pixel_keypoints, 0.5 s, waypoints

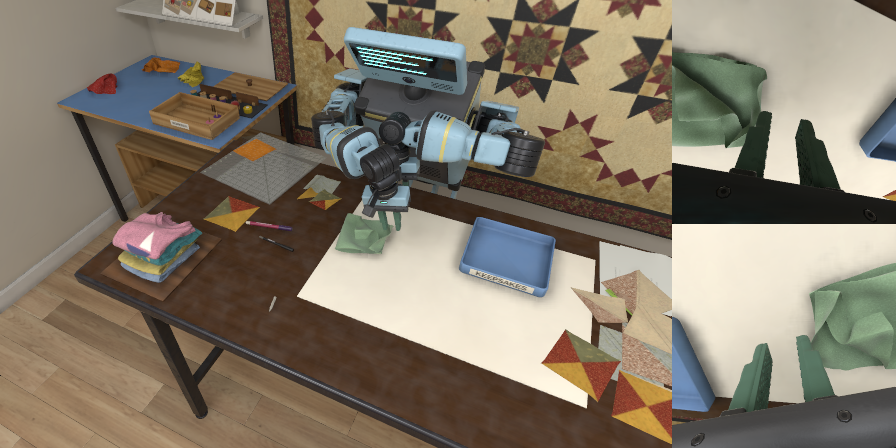R 147 2 1157, 22 68 70, -93 -5 35, 24. L 180 -67 1232, 13 86 49, 93 6 -36, 24. Base. Camera 900, -1 -74 -68

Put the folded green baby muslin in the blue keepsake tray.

R509431563522484557504481554 L626390433625454447609448446 B500500500
